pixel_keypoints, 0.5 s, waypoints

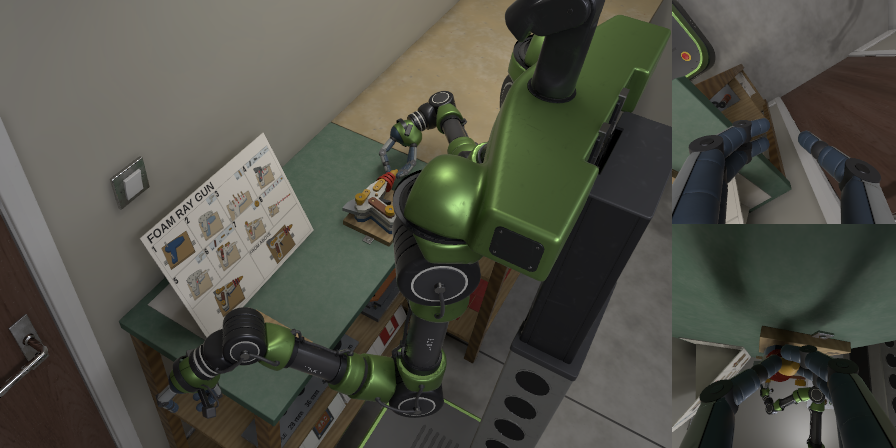R 158 -147 1829, -36 93 -12, 93 36 -3, 6, tips 0 -11 143, 12 6 144, -12 19 147. L -282 340 1237, -29 63 72, -89 11 -45, 30, tips 0 24 146, 12 -24 146, -12 -23 146. Base. Camera 1281, 3 -68 -73

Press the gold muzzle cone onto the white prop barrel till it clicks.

R572362501554418502559422502t500506498i500499499m500484495 L358722500336772499365762501t500500500i500499500m500500500 B500501501
